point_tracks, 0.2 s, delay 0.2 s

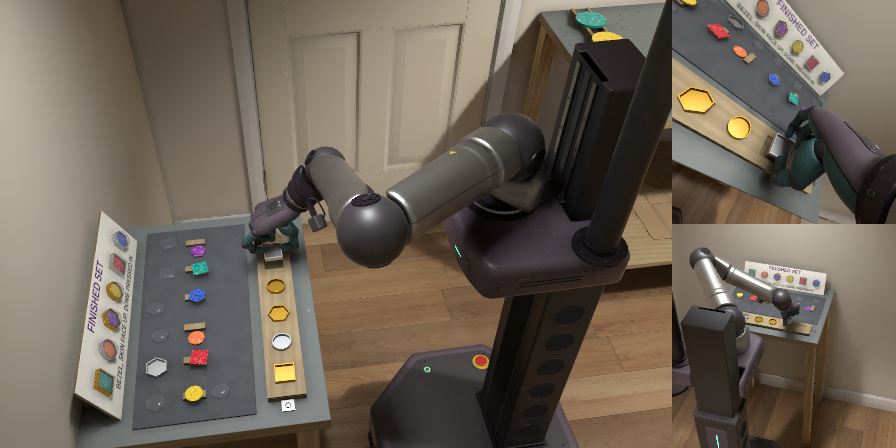R -129 56 1424, 0 66 75, -99 10 -9, 18, tips 17 23 107, 17 69 108, 6 44 66, -10 41 59, -22 41 54. Base. Camera 1917, -1 -71 -70
0: (267.2, 210.6, 1.334)
1: (281.0, 249.8, 1.426)
2: (262.1, 251.8, 1.422)
3: (0.017, 0.023, 0.107)
4: (0.017, 0.069, 0.108)
5: (0.006, 0.044, 0.066)
6: (-0.010, 0.041, 0.059)
7: (-0.022, 0.041, 0.054)
base: (0.000, 0.000, 0.000)

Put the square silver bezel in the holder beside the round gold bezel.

0: (267.4, 219.7, 1.347)
1: (277.7, 258.3, 1.437)
2: (266.2, 259.4, 1.436)
3: (0.017, 0.025, 0.106)
4: (0.017, 0.065, 0.107)
6: (-0.011, 0.042, 0.059)
7: (-0.021, 0.041, 0.054)
